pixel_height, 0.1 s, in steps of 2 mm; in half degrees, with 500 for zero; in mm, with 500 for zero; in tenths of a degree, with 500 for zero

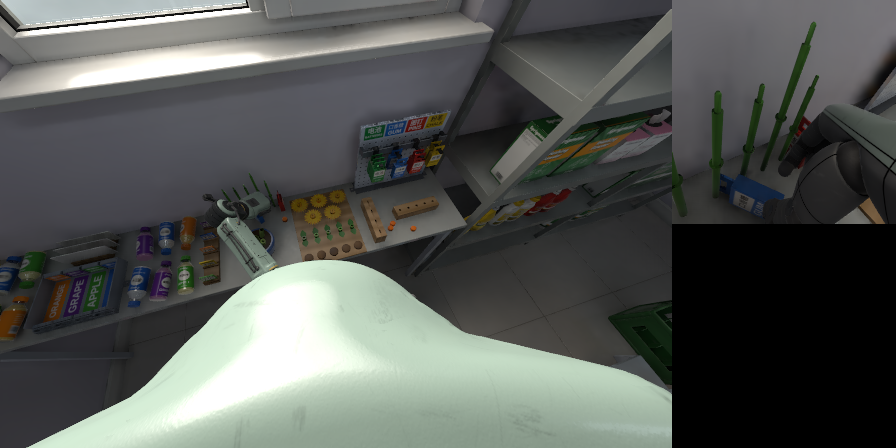R -329 773 510, -24 95 20, 65 0 76, 17, tips 20 31 149, 20 81 150, 8 53 90, -13 48 79. Base. Camera 1679, 0 87 50, 100 0 0

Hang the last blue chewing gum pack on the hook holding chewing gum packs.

R256211447500500500501t500501500i500500500m500500500r500500500
